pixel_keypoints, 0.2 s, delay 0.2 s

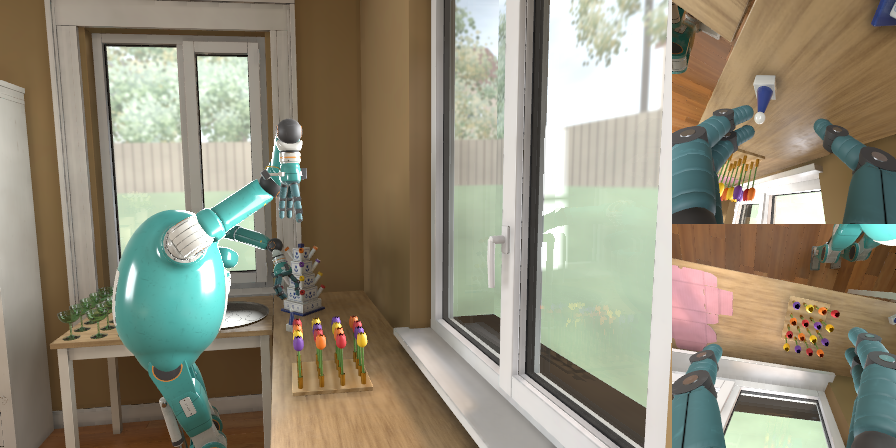R -126 -25 1248, 2 99 10, -36 -9 93, 126, tips 0 -75 146, 12 74 147, -12 74 147. L -206 315 1970, 33 91 -24, 72 -8 69, 62, tips 0 40 145, 12 -39 146, -12 -39 146. Base. Camera 656, -2 -99 -10

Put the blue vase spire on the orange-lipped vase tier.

R454422500 L442585495458620493443626493i500500500m500500500 B500500500
